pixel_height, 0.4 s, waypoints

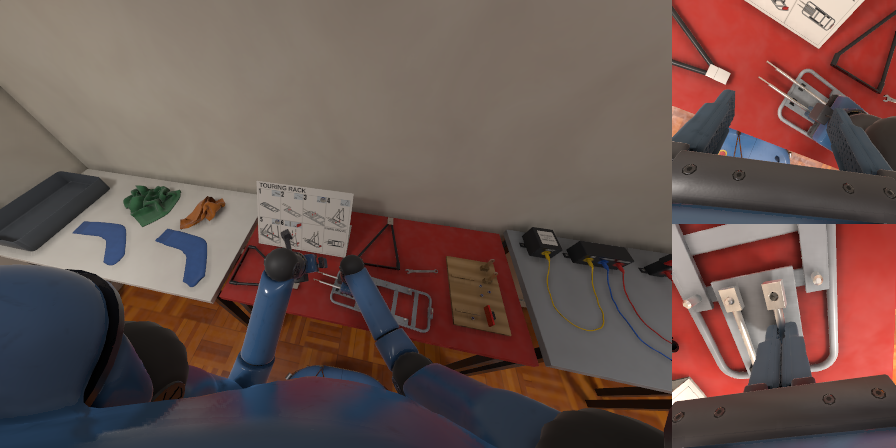R 55 861 345, 2 100 5, -32 6 -95, 6. L -86 649 340, 16 88 44, 97 -21 8, 94. Base. Camera 902, 0 78 62, 100 0 0

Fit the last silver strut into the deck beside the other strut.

R349290036500500500494 L308265252
